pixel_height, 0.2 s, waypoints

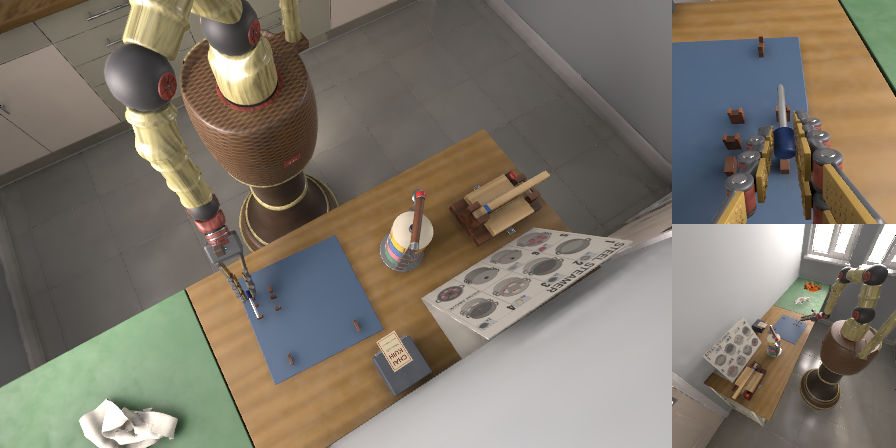R -265 1091 202, 35 58 -73, -90 0 -43, 18. Base. Camera 1164, -1 94 35, 100 1 0

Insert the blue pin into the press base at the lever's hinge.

R245291082500500500483 B500500500
